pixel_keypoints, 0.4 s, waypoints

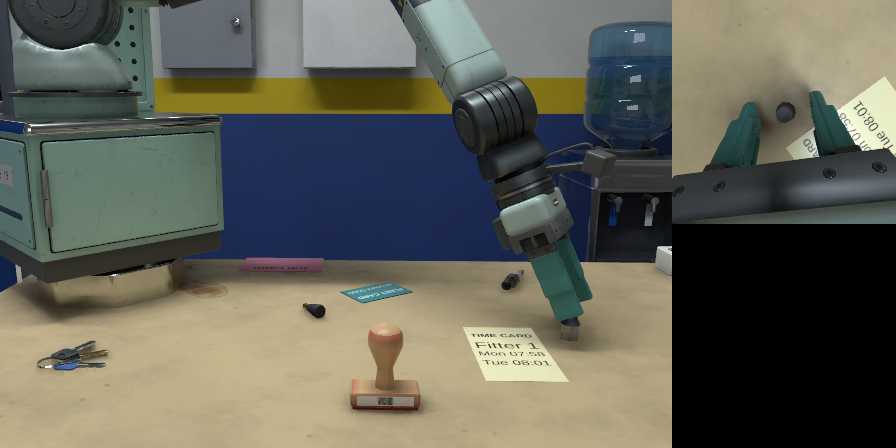R 264 84 717, 38 92 -3, -50 18 -85, 50. Camera 282, 0 -98 -21

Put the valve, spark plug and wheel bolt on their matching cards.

R691463499735605475731615526
